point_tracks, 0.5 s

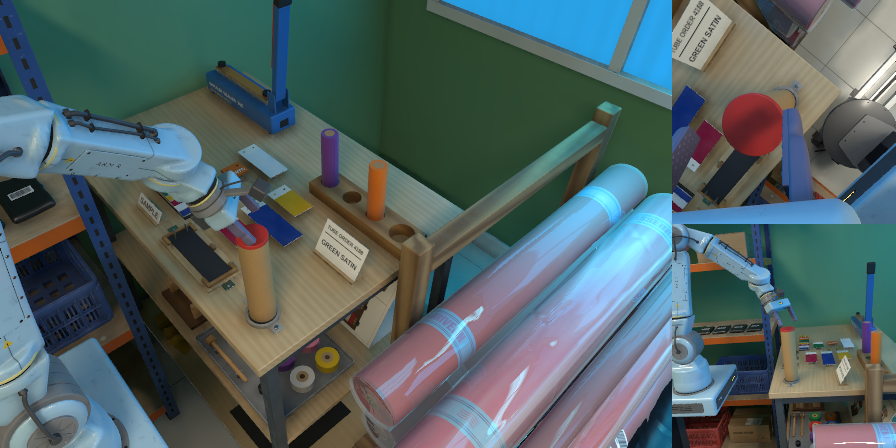R -147 20 929, 52 61 60, 3 69 -72, 72. Base. Camera 917, 0 -72 -69
0: (199.8, 189.0, 0.856)
1: (249.5, 216.3, 0.962)
2: (244.8, 255.2, 0.896)
base: (0.000, 0.000, 0.000)

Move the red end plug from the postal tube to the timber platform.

0: (202.4, 197.6, 0.872)
1: (251.0, 223.7, 0.978)
2: (246.3, 262.4, 0.911)
